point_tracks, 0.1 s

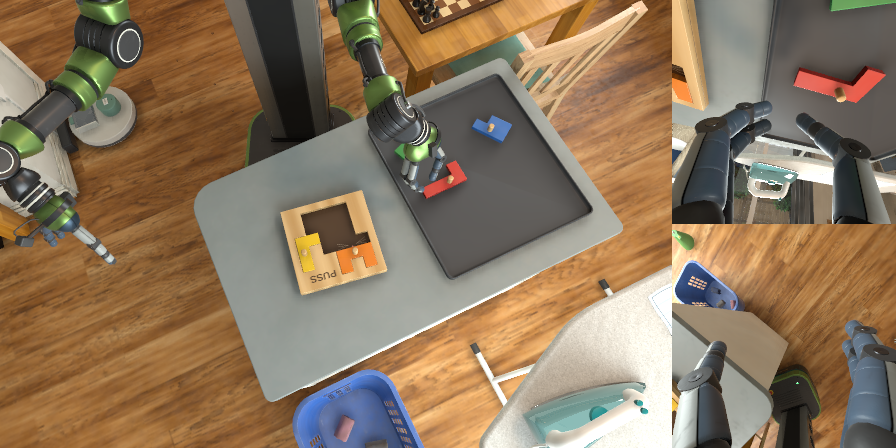R -546 51 979, 2 61 79, -92 -29 25, 126, tips 0 -75 146, 12 74 147, -12 74 147. L 211 -105 1082, 20 63 75, 83 -52 21, 26, tips 0 22 146, 12 -21 146, -12 -21 147. Base. Camera 1110, -4 -31 -95
0: (52.5, 211.3, 0.884)
1: (108.1, 257.3, 0.961)
2: (54.8, 236.4, 0.997)
3: (0.000, -0.075, 0.146)
4: (0.012, 0.074, 0.147)
5: (-0.012, 0.074, 0.147)
10: (421.3, 140.2, 0.992)
11: (431.7, 174.1, 1.087)
12: (416.4, 183.7, 1.078)
13: (0.000, 0.022, 0.146)
14: (0.012, -0.021, 0.146)
15: (-0.012, -0.021, 0.147)
base: (0.000, 0.000, 0.000)

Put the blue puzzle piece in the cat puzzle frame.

0: (52.6, 211.2, 0.884)
1: (108.1, 257.2, 0.961)
2: (54.7, 236.3, 0.997)
10: (446.2, 117.6, 1.007)
11: (455.7, 148.8, 1.107)
12: (443.6, 161.0, 1.095)
14: (0.012, -0.022, 0.147)
